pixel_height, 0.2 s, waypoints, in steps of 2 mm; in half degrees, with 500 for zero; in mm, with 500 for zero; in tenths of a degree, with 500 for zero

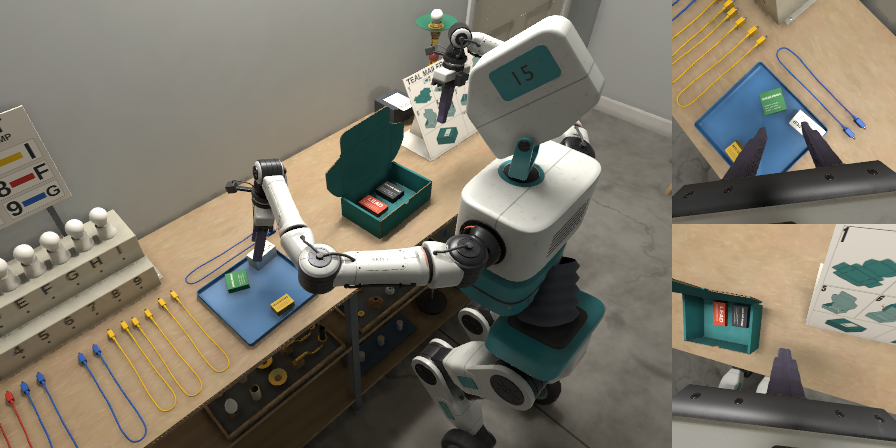R 285 895 1392, -13 98 -12, 70 18 69, 0. L -274 995 955, -27 96 -4, -16 0 99, 64. Base. Camera 1858, -4 69 72, 100 6 0

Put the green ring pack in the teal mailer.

R441118481500500500501 L239254427500489501500 B500500500
